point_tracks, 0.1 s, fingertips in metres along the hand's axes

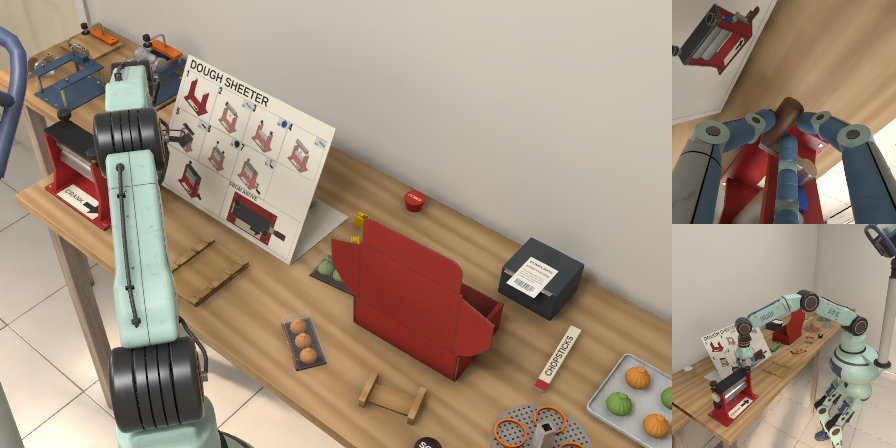R -395 -96 1755, -2 71 70, -60 55 -58, 21, tips 0 -18 148, 14 13 149, -13 12 149. Base. Camera 2076, 0 -73 -69
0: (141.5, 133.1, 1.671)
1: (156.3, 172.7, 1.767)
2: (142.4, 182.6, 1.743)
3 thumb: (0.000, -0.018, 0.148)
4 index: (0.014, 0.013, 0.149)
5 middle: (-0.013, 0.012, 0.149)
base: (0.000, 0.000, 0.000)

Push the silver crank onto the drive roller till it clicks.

0: (142.9, 133.5, 1.670)
1: (155.2, 174.8, 1.762)
2: (146.1, 181.3, 1.747)
4 index: (0.012, 0.009, 0.147)
5 middle: (-0.013, 0.009, 0.149)
base: (0.000, 0.000, -0.001)
